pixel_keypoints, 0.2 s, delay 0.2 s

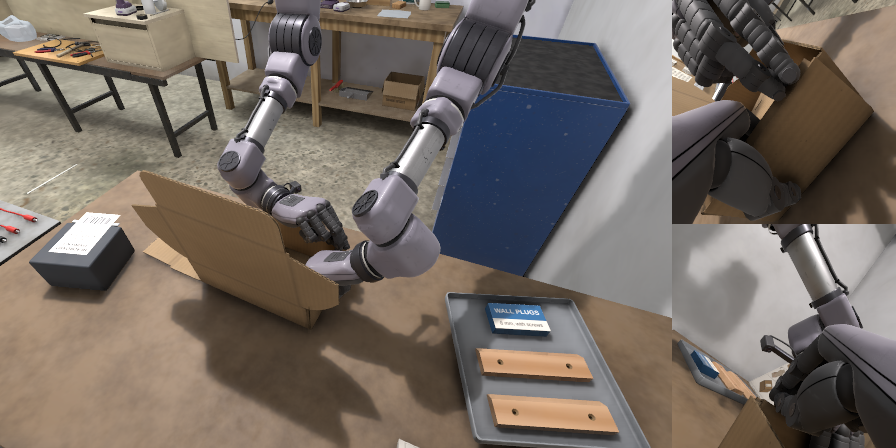R 4 41 641, 58 81 6, 52 -31 -79, 0, tips 16 52 120, 21 57 127, 5 51 125, -11 40 65, -27 37 59. L -25 139 629, -24 82 52, 85 44 -30, 6, tips 15 -37 124, 21 -59 125, 5 -56 126, -12 -56 122, -31 -63 109. Base. Camera 561, 1 -73 -69

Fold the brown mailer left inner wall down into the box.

R468458505500537511505534512t505528481i497468485m500479487r500500496l500500497 L501534500490613502481605499t500495499i500501500m500503499r500501499l500500500 B500500500
